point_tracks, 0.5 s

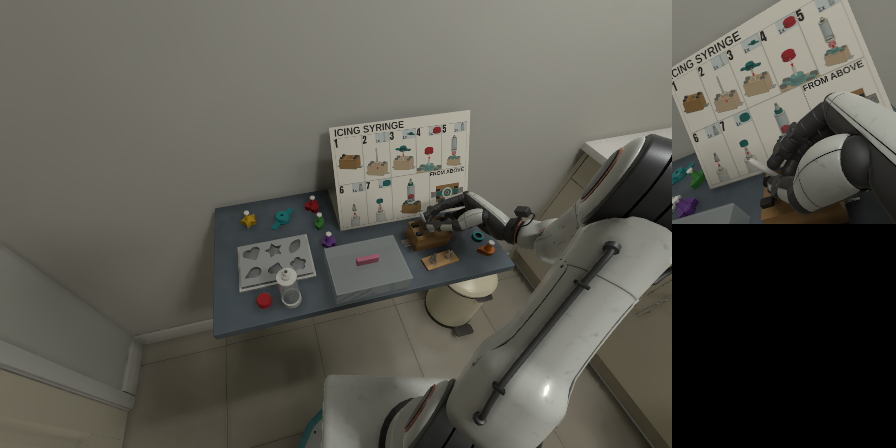R 261 -10 844, -88 26 40, 7 -76 65, 5, tips 21 52 177, 34 78 178, 9 78 178, -14 59 82, -31 58 75. Base. Head 2 50. Camera 719, 0 -65 -76
0: (474.4, 207.6, 0.796)
1: (429.2, 223.0, 0.836)
2: (428.1, 216.2, 0.852)
3: (0.021, 0.052, 0.177)
4: (0.034, 0.078, 0.178)
5: (0.009, 0.078, 0.178)
6: (-0.014, 0.059, 0.082)
7: (-0.031, 0.058, 0.075)
base: (0.000, 0.000, 0.000)
head: (0.029, 0.864)

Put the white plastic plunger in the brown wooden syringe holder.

0: (473.8, 207.9, 0.796)
1: (429.1, 225.5, 0.831)
2: (427.2, 214.2, 0.858)
3: (0.021, 0.044, 0.177)
4: (0.034, 0.088, 0.178)
5: (0.009, 0.088, 0.178)
6: (-0.014, 0.057, 0.089)
7: (-0.030, 0.057, 0.080)
